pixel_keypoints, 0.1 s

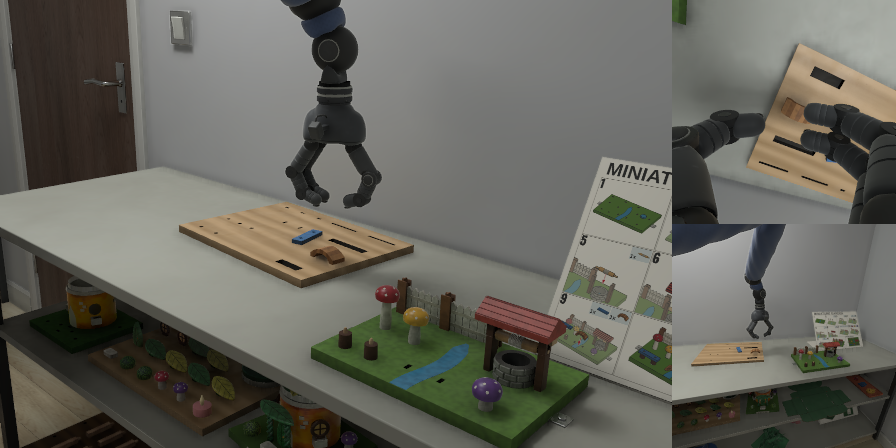R -3 -34 1250, -1 96 29, -89 -14 44, 36, tips 0 -30 159, 15 28 160, -15 28 160. Base. Camera 475, 2 -95 -30

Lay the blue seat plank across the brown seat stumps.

R486363540498463540474457538t500500500i500500500m500500500 B500500500
